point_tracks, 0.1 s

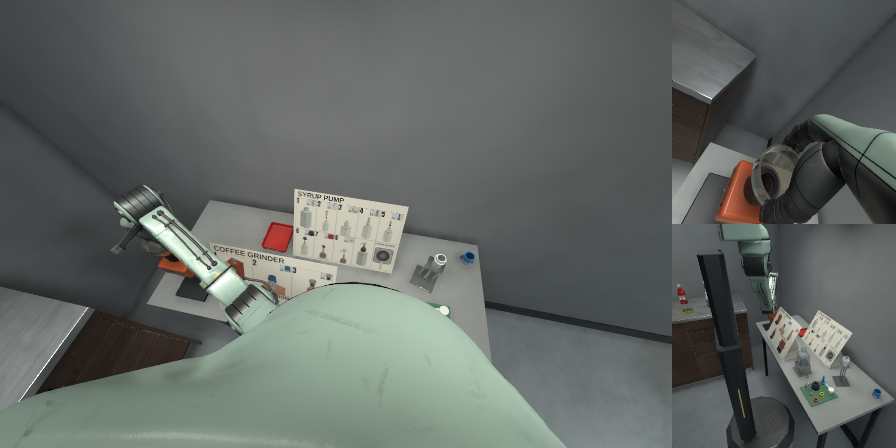R -545 49 753, 1 54 84, -89 -38 25, 84, tips 20 5 149, 31 108 151, 7 108 150, -14 51 68. Base. Head 12 57. Camera 961, 0 -54 -84
0: (129.8, 217.1, 0.652)
1: (169.9, 245.6, 0.740)
2: (146.1, 232.3, 0.766)
3: (0.020, 0.005, 0.149)
4: (0.031, 0.108, 0.151)
5: (0.007, 0.108, 0.150)
6: (-0.014, 0.051, 0.068)
base: (0.000, 0.000, 0.000)
head: (0.201, 1.000)

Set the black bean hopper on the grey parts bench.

0: (129.6, 216.0, 0.650)
1: (170.8, 239.9, 0.748)
2: (143.7, 236.3, 0.754)
3: (0.021, 0.039, 0.147)
4: (0.030, 0.093, 0.151)
5: (0.008, 0.089, 0.147)
6: (-0.014, 0.051, 0.067)
head: (0.200, 0.998)
